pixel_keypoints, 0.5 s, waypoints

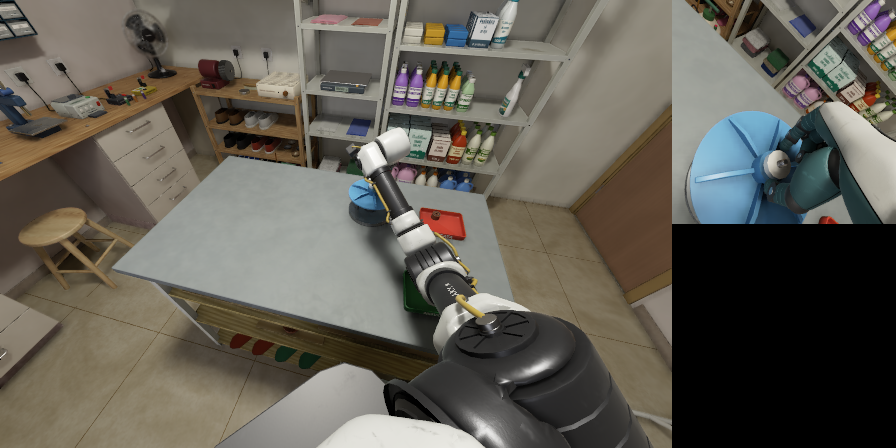R 130 -136 810, -1 69 72, 6 -72 69, 22, tips 15 21 124, 15 72 125, 6 43 74, -10 40 66, -21 39 60. Base. Head -33 45. Camera 1460, 1 -69 -73

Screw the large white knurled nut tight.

R542391500536441510538436491t500510500i500488500m500500500r500501499l500500500 B500500500
